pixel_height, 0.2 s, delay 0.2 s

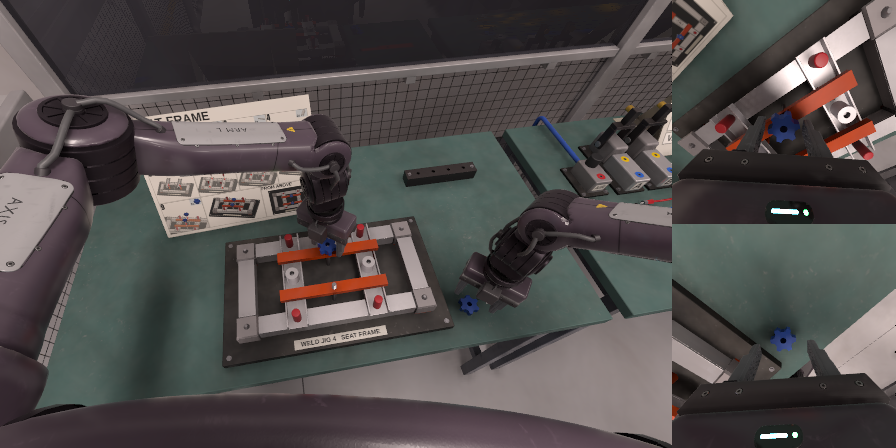R 301 669 262, 0 100 1, 84 1 -54, 66. L -19 622 366, 0 100 0, 87 -1 -49, 53. Base. Head 3 56. Camera 714, 0 83 56, 100 0 0

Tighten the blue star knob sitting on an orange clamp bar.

R476297045 L327244092500401500500 B500500500
